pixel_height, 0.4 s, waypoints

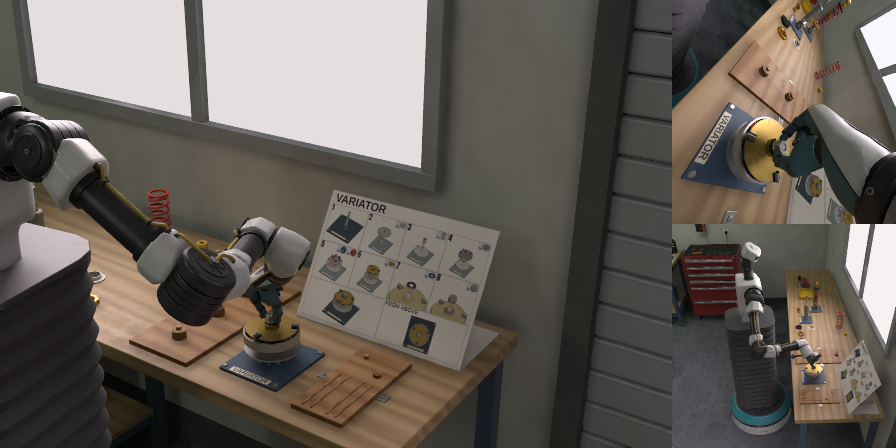R -134 912 1648, 21 96 21, -72 0 70, 9, tips 15 30 124, 15 64 125, 7 44 73, -9 40 65, -21 39 59. Base. Camera 1028, 0 40 92, 100 0 0

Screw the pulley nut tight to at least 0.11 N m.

R269313116496573509491t501512497i502486496m500500495r500500495l501501496 B500500500
